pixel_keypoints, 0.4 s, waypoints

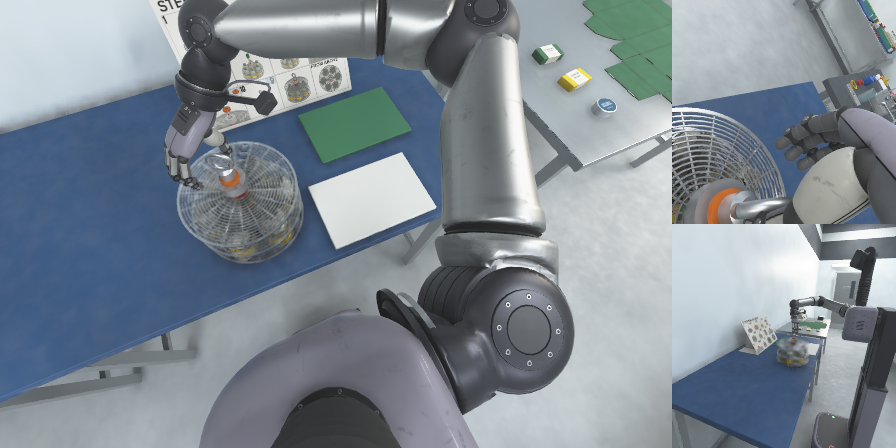R -204 -88 474, 1 38 92, -70 67 -27, 54, tips 7 4 104, 18 71 105, 4 71 105, -11 72 103. Base. Head -24 67. Camera 644, 0 -39 -92

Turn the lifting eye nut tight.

R317356478376415481344452485t508500501i500500500m500500500r500499500 B500500500
